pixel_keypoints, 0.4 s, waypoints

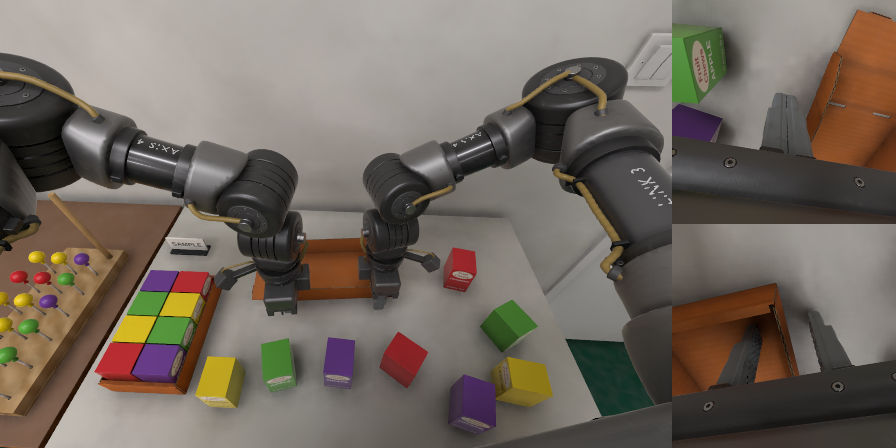R 88 146 634, 0 68 74, 5 74 -68, 46. L -89 155 564, 0 68 73, -7 -73 68, 0. Base. Head -10 47. Camera 582, 0 -68 -73

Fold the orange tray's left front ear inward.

R546552501539595477540608526 L445575542453616538453634532
